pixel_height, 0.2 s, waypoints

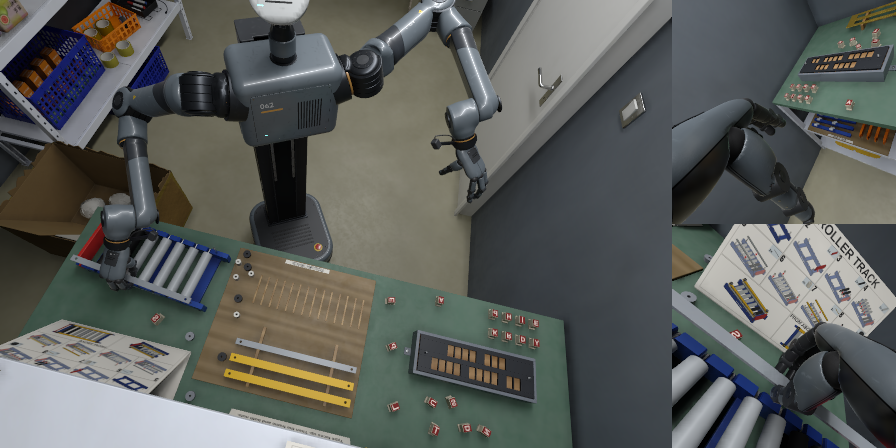R -528 1062 295, -5 100 -3, -27 -4 -96, 14, tips 17 33 123, 25 64 124, 6 62 125, -14 43 56. L 452 854 556, 0 100 0, -69 0 72, 96, tips 17 13 122, 29 -106 123, 6 -107 125, -18 -107 121. Base. Camera 1178, 8 90 43, 100 -9 0

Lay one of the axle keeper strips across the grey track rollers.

R130278110500500500486t500509497i500497499m500494497r500499500 L457183325 B500500500
